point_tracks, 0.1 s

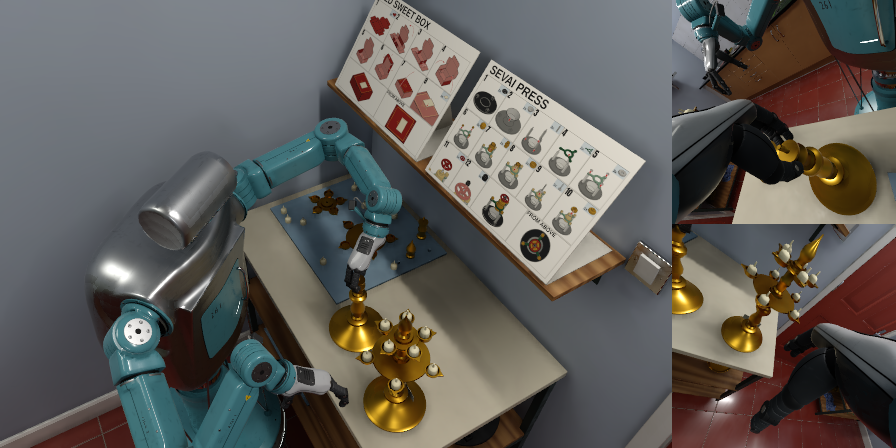R -47 371 1182, 0 71 71, 99 -9 8, 96, tips 15 -12 123, 21 106 124, 4 106 125. L 58 142 1447, 1 70 71, 44 -64 62, 33, tips 16 -22 124, 24 -70 126, 6 -71 125. Base. Camera 1347, -1 -71 -71
0: (310.6, 369.9, 1.098)
1: (284.9, 402.9, 1.178)
2: (339.9, 396.7, 1.187)
3: (0.015, -0.012, 0.123)
4: (0.021, 0.106, 0.124)
5: (0.004, 0.106, 0.125)
10: (358.6, 247.0, 1.361)
11: (362.0, 271.0, 1.464)
12: (353.4, 285.6, 1.431)
13: (0.016, -0.022, 0.124)
14: (0.024, -0.070, 0.126)
15: (0.006, -0.071, 0.125)
base: (0.000, 0.000, 0.000)

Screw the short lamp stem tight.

0: (310.5, 369.8, 1.098)
1: (284.8, 402.8, 1.178)
2: (339.9, 396.7, 1.187)
10: (358.7, 246.4, 1.361)
11: (357.6, 269.9, 1.465)
12: (357.9, 286.3, 1.427)
13: (0.016, -0.023, 0.124)
14: (0.024, -0.072, 0.126)
15: (0.006, -0.070, 0.125)
